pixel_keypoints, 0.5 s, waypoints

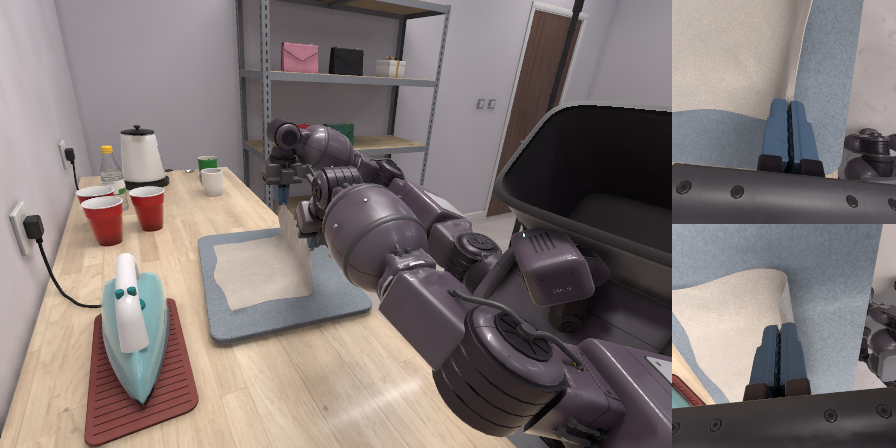R -148 -69 961, -10 90 42, 90 -10 42, 2. L -47 27 732, -29 50 82, 93 -7 37, 2. Camera 1380, 5 -92 -39

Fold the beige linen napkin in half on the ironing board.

R414410459412474474418473471 L460503462440538460433541458
